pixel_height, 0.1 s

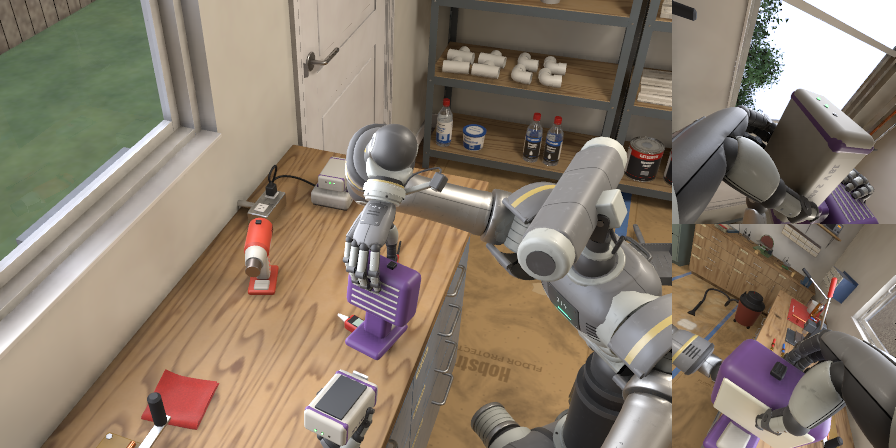R 51 749 828, 9 98 -20, -51 -12 -85, 44, tips 13 9 105, 18 65 106, 3 65 106, -11 65 102, -22 64 91. L -10 924 723, 24 -87 43, 87 0 -49, 69, tips 13 3 105, 17 -79 105, 4 -79 106, -10 -79 103, -23 -70 91. Camera 1179, -2 61 79, 100 3 0

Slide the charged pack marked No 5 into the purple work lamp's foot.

R381275432500500500485t499529493i499486497m500491497r501498500l500498500 L345402257500500500485t500454496i500531497m500519498r500507500l500500500
